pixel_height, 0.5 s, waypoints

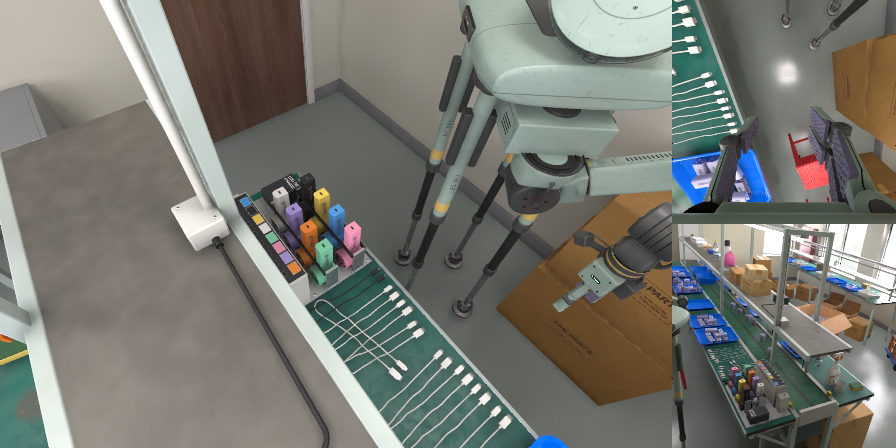R 499 680 291, 0 100 0, 91 0 41, 64. Base. Camera 928, 0 82 57, 100 0 0

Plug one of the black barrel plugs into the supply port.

R497293204500433501451 B500500500
